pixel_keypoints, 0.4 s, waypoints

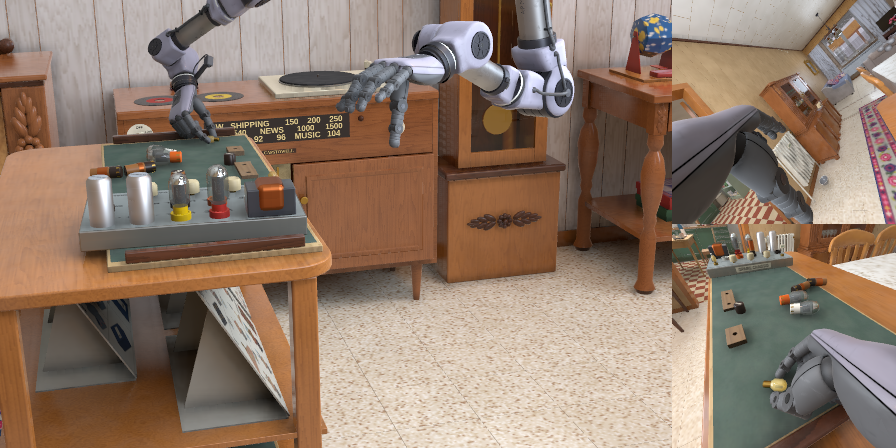R -313 -213 2459, 58 80 15, -45 47 -76, 9, tips 15 29 124, 22 63 126, 5 44 74, -11 40 66, -27 38 60. L 54 -153 1517, -39 91 -16, 64 39 67, 96, tips 15 12 123, 26 -105 124, 5 -106 125, -16 -106 122, -40 -102 103. Base. Camera 573, -2 -95 -31

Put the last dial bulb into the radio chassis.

R343311500374368499370373502t499501500i500495500m500500500r500500500l500500500 L564244500557373500510321500t500500500 B500500500
